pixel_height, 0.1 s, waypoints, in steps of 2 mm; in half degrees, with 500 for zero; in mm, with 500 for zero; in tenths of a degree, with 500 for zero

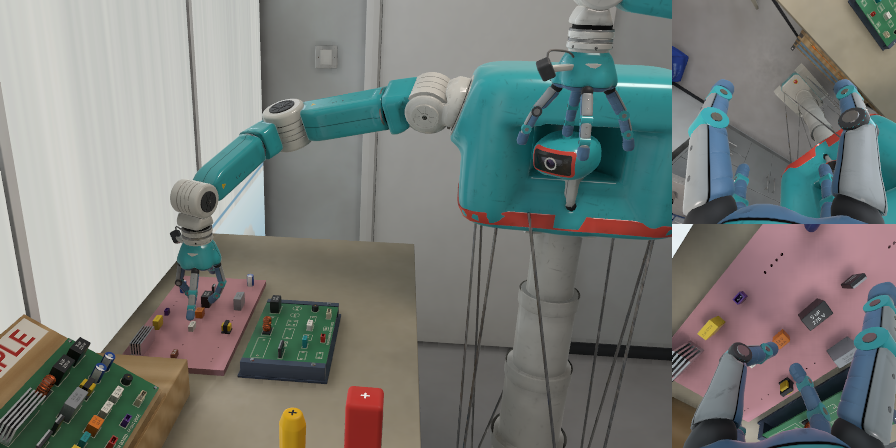R -263 603 1160, 1 100 3, 100 0 -5, 22, tips 0 -18 123, 96 0 108, 0 18 123, -93 0 111. L 349 209 905, 0 100 0, -98 0 19, 126, tips 0 73 123, 73 0 123, 0 -73 123, -73 0 123. Base. Camera 1512, 1 35 94, 100 -2 0

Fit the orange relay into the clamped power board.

R198301448501506500499t500499500i501500500m500500500r496500496 L574140652 B500500500
